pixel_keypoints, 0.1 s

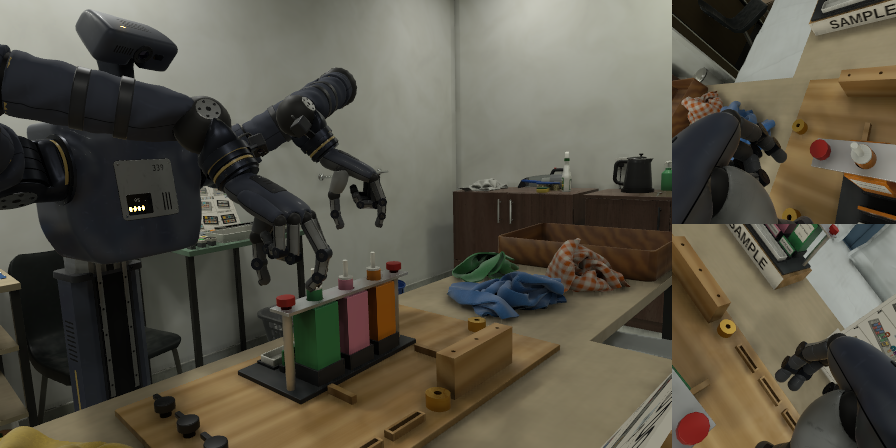R -60 67 623, 4 99 15, 92 2 -39, 55, tips 15 12 124, 24 82 125, 6 82 125, -10 40 66, -21 39 60. L 43 -6 887, 6 99 13, -100 5 6, 36, tips 15 -12 124, 15 -82 126, 6 -43 74, -10 -40 66, -21 -39 60. Base. Camera 1153, -5 -99 -14

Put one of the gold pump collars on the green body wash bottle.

R485457511464594508517599510 L529392548519488540543485557t500500500i500500500m500500500r500500500l500500500
